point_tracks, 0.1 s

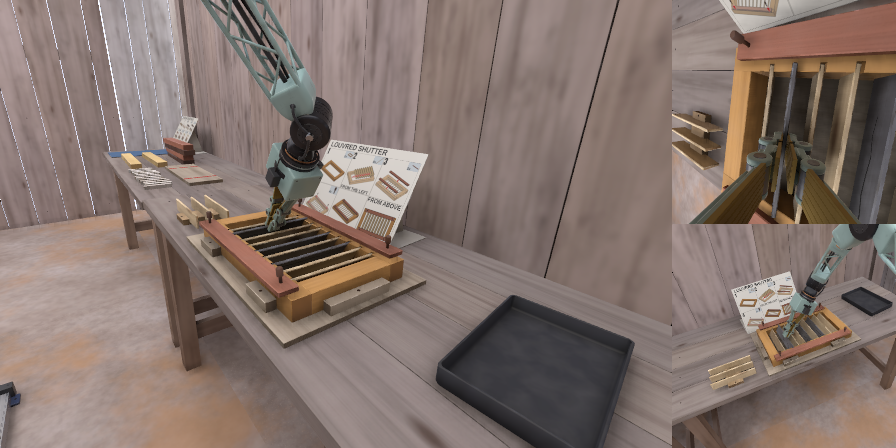R -174 -5 949, -37 61 71, 48 77 -41, 6. Camera 388, 3 -94 -34
0: (283.8, 192.5, 0.864)
1: (270.8, 217.7, 0.954)
2: (274.6, 224.8, 0.944)

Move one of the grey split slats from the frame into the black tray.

0: (287.9, 183.6, 0.841)
1: (274.5, 211.0, 0.930)
2: (277.5, 216.7, 0.922)
